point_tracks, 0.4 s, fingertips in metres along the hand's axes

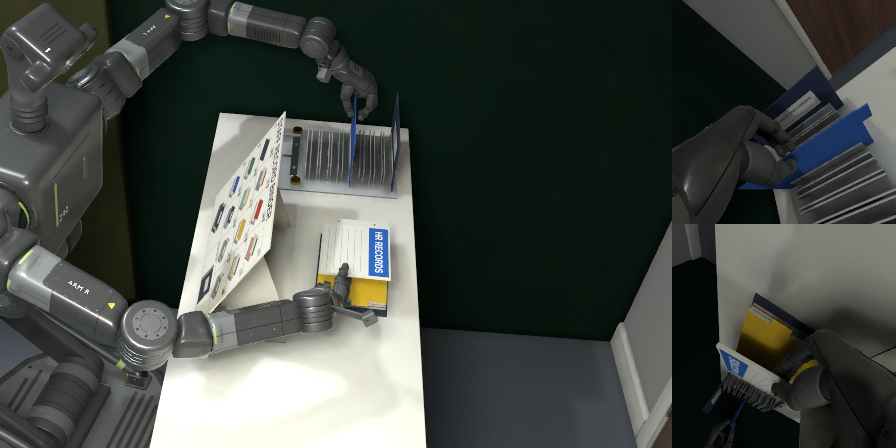R 17 101 1805, 24 -69 68, -3 70 71, 1, tips 15 35 125, 24 51 126, 7 51 125, -11 43 56, -22 42 50. L 49 -266 2104, -7 68 73, -100 -7 -4, 8, tips 14 -35 125, 23 -58 126, 7 -58 125, -10 -41 66, -21 -39 60. Base. Camera 1383, 9 -73 -68
0: (328.7, 316.5, 1.723)
1: (343.4, 268.7, 1.797)
2: (343.0, 275.4, 1.812)
3 thumb: (0.015, 0.035, 0.125)
4 index: (0.024, 0.051, 0.126)
5 middle: (0.007, 0.051, 0.125)
6 ring: (-0.011, 0.043, 0.056)
7 little: (-0.022, 0.042, 0.050)
10: (360.3, 71.3, 2.017)
11: (349.7, 111.3, 2.104)
12: (361.4, 112.2, 2.105)
13 thumb: (0.014, -0.035, 0.125)
14 index: (0.023, -0.058, 0.126)
15 middle: (0.007, -0.058, 0.125)
16 ring: (-0.010, -0.041, 0.066)
17 little: (-0.021, -0.039, 0.060)
base: (0.000, 0.000, 0.000)

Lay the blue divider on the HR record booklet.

0: (328.9, 317.7, 1.724)
1: (343.6, 269.9, 1.798)
2: (343.3, 276.3, 1.813)
3 thumb: (0.019, 0.061, 0.114)
4 index: (0.020, 0.039, 0.121)
5 middle: (0.006, 0.042, 0.120)
6 ring: (-0.010, 0.043, 0.056)
10: (360.3, 71.3, 2.016)
11: (349.7, 111.3, 2.103)
12: (361.3, 112.2, 2.104)
13 thumb: (0.015, -0.035, 0.124)
15 middle: (0.006, -0.058, 0.125)
16 ring: (-0.010, -0.041, 0.065)
